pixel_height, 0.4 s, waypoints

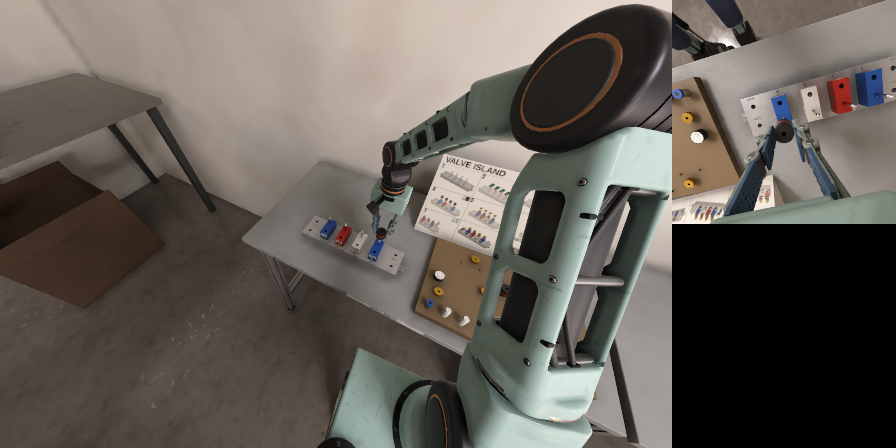R 149 572 450, 0 100 0, -88 0 48, 29. Base. Head 24 50. Camera 693, 0 77 64, 100 0 0

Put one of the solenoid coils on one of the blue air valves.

R381231115500500500491 B500500500
